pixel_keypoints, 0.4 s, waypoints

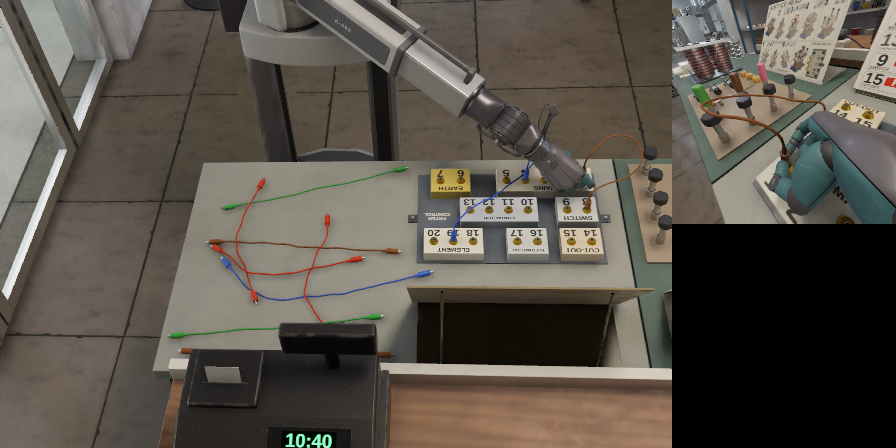R 567 -110 1922, 65 16 74, 43 72 -54, 0, tips 19 36 103, 19 58 103, 7 33 70, -8 28 64, -17 31 56. Base. Camera 1484, -9 -64 -76

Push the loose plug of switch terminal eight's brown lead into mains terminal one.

R722415505743426505748435505t502520486i505480483m500500501r500500499l500500502 B500500500
